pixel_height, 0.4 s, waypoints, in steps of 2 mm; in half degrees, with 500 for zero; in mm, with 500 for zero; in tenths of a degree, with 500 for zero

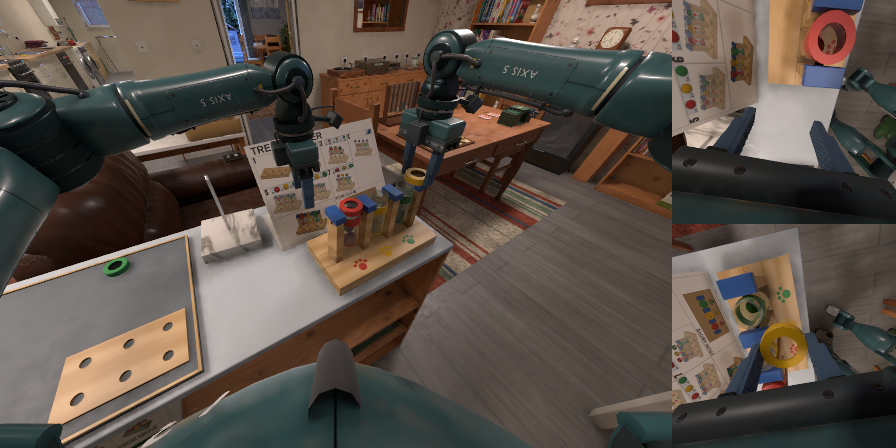R 178 249 436, 0 100 -1, 53 -1 -85, 52. L -69 273 400, 1 100 1, 38 1 -92, 69. Base. Camera 1346, 0 67 74, 100 0 0

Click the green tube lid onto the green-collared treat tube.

R382168549500500500490 L244190542500522501500 B500500500
